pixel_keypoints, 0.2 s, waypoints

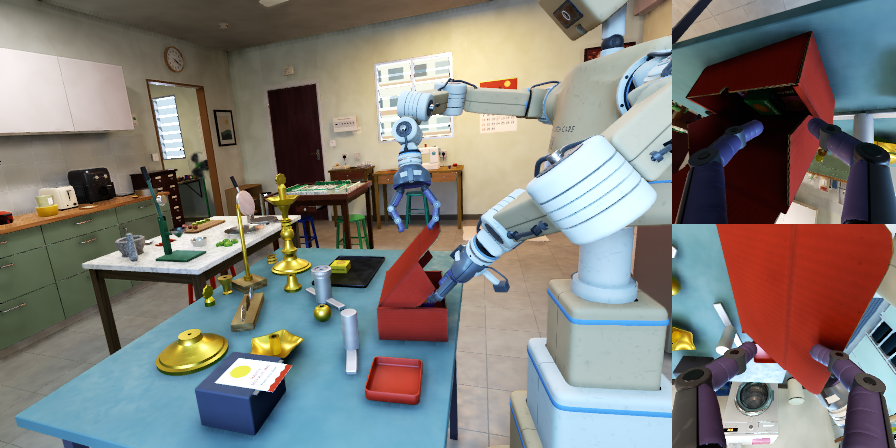R 195 3 939, 6 99 -14, 97 -9 -24, 53, tips 0 -35 146, 0 35 146. L 228 145 854, -33 59 74, -58 49 -65, 44, tips 0 32 146, 0 -29 147. Base. Camera 1277, -9 -97 -23

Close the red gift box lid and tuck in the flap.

R574430499562503500595499498i500501500 L640566495600613506616588502t500499500i500499500 B500500500
